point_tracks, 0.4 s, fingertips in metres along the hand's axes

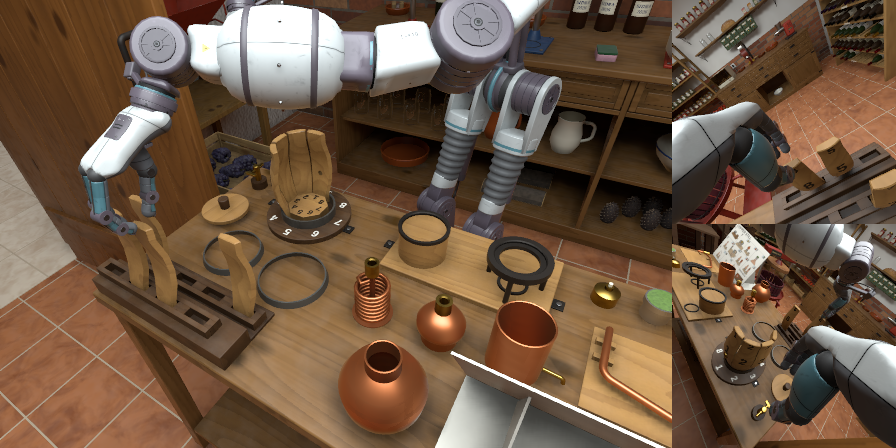R -186 -319 1006, 7 76 64, -4 64 -76, 60, tips 21 18 153, 29 98 154, 6 98 155. L -322 -16 676, 2 81 58, 54 -50 68, 25, tips 21 -36 153, 30 -81 155, 6 -80 155. Base. Camera 654, -6 -77 -64
0: (247.1, 36.3, 0.929)
1: (260.1, 82.6, 1.037)
2: (254.1, 96.0, 0.976)
3 thumb: (0.021, 0.018, 0.153)
4 index: (0.029, 0.098, 0.154)
5 middle: (0.006, 0.098, 0.155)
10: (109.3, 143.8, 0.606)
11: (145.6, 206.2, 0.691)
12: (121.7, 219.7, 0.661)
13 thumb: (0.021, -0.036, 0.153)
14 index: (0.030, -0.081, 0.155)
15 middle: (0.006, -0.080, 0.155)
base: (0.000, 0.000, 0.000)

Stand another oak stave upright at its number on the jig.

0: (247.0, 36.5, 0.930)
1: (260.0, 82.7, 1.037)
2: (254.0, 96.1, 0.976)
3 thumb: (0.021, 0.017, 0.153)
4 index: (0.029, 0.097, 0.154)
10: (114.8, 159.6, 0.622)
11: (148.4, 219.4, 0.706)
12: (127.8, 231.6, 0.679)
13 thumb: (0.021, -0.038, 0.154)
14 index: (0.030, -0.078, 0.154)
15 middle: (0.006, -0.079, 0.154)
